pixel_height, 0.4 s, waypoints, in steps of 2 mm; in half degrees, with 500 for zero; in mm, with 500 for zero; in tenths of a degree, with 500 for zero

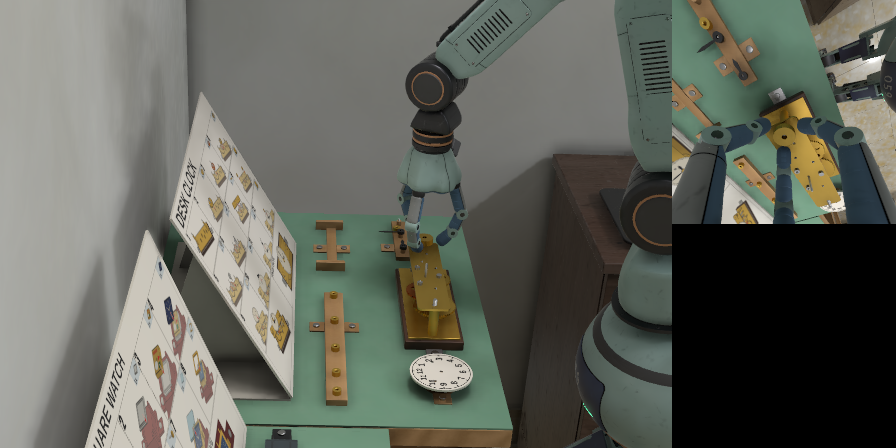R 166 804 1507, 0 100 0, 55 0 -84, 35, tips 0 -26 147, 22 13 147, -22 12 146. Base. Camera 1687, 2 46 89, 100 -4 0

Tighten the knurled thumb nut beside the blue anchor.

R423237439500464500501t500499500i500500500m499500500
